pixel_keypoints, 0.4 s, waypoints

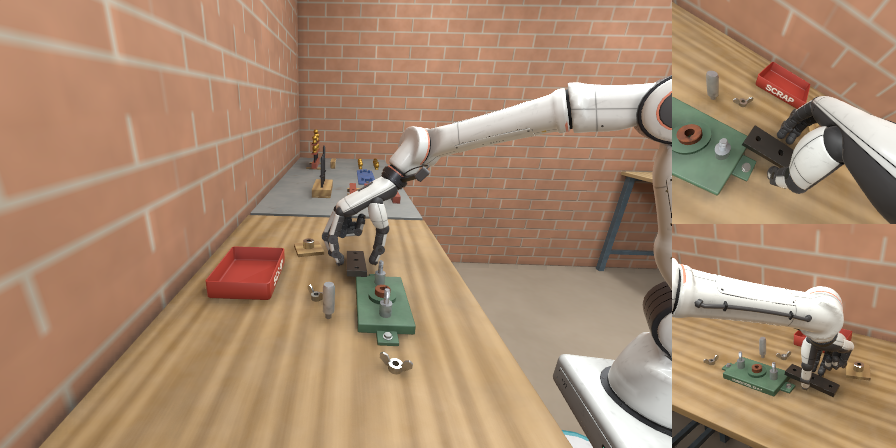R 49 77 773, -3 98 21, -100 -3 2, 58, tips 21 27 177, 34 106 178, 9 106 178, -14 58 92, -31 56 82. Base. Camera 1223, 2 -94 -35

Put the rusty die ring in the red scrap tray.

R522460490538535490502534491t500500500m500500500r500499502l501499502 B500500500
